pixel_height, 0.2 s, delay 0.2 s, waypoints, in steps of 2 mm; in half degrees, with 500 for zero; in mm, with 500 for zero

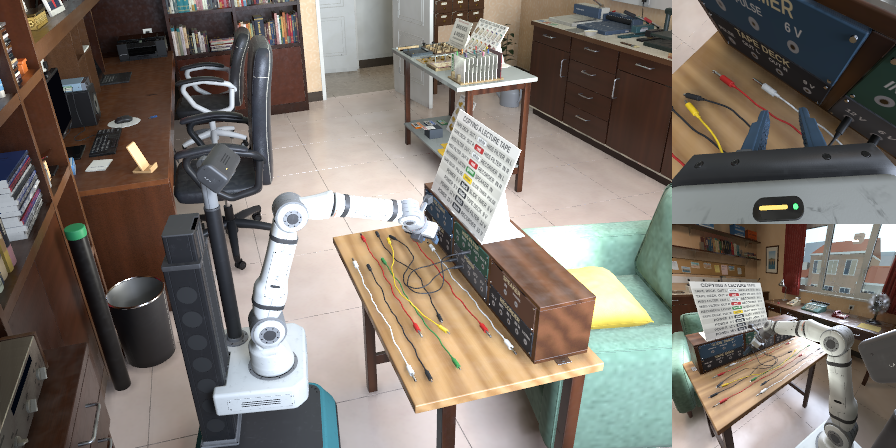R 250 1018 1782, 37 75 55, 82 1 -57, 37. Camera 1862, -3 47 88, 100 7 0

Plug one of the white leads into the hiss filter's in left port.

R427235411510472493500
